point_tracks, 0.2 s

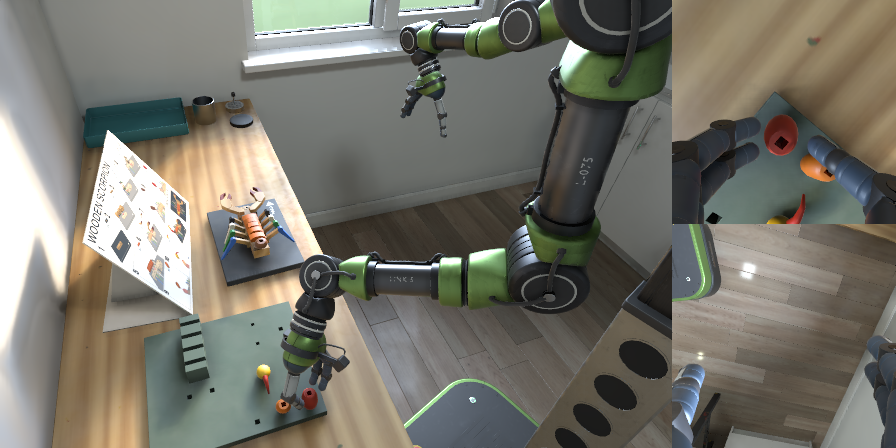R 260 -300 1334, -3 75 66, -63 -52 57, 126, tips 0 -75 146, 12 74 147, -12 74 147. L -51 312 847, 3 85 52, -57 44 -69, 38, tips 0 28 145, 12 -27 147, -12 -27 147. Base. Camera 851, 3 -75 -66
0: (430.0, 81.9, 1.255)
1: (442.3, 131.1, 1.292)
2: (405.3, 111.5, 1.376)
3: (0.000, -0.075, 0.146)
4: (0.012, 0.074, 0.147)
5: (-0.012, 0.074, 0.147)
10: (303.4, 344.5, 0.784)
11: (298.0, 401.3, 0.827)
12: (316.9, 379.6, 0.867)
13: (0.000, 0.028, 0.145)
14: (0.012, -0.027, 0.147)
15: (-0.012, -0.027, 0.147)
base: (0.000, 0.000, 0.000)

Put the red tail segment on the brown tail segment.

0: (430.2, 81.9, 1.255)
1: (442.4, 131.1, 1.292)
2: (405.5, 111.5, 1.375)
10: (303.8, 347.2, 0.788)
11: (298.0, 403.3, 0.831)
12: (316.8, 381.6, 0.871)
13: (0.000, 0.027, 0.145)
15: (-0.012, -0.027, 0.146)
